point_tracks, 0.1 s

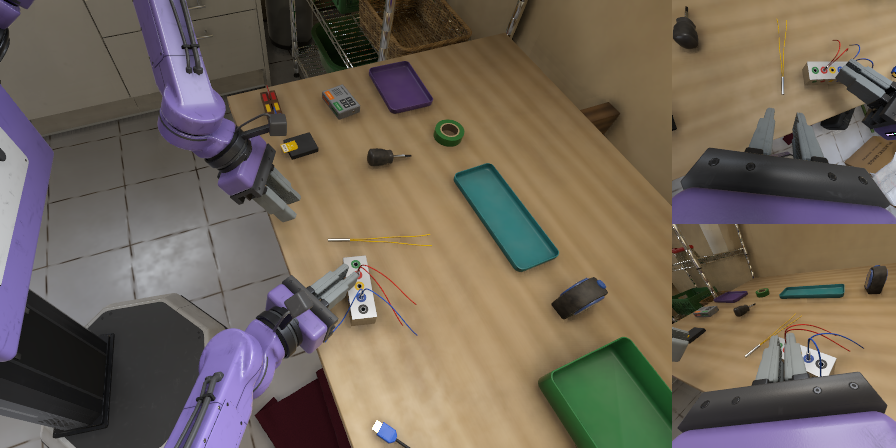R 14 84 663, 67 -46 59, 72 60 -35, 9. L -80 -31 705, 56 56 62, -14 80 -59, 28. Camera 676, 3 -53 -85
0: (287.7, 322.8, 0.592)
1: (337.4, 270.8, 0.668)
2: (351.1, 283.0, 0.657)
10: (236.0, 157.0, 0.631)
11: (283.7, 215.6, 0.691)
12: (289.7, 193.4, 0.719)

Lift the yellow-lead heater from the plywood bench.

0: (281.1, 319.2, 0.555)
1: (334.8, 264.7, 0.630)
2: (349.1, 278.2, 0.621)
10: (243.5, 160.8, 0.624)
11: (289.9, 218.7, 0.688)
12: (294.6, 196.0, 0.716)
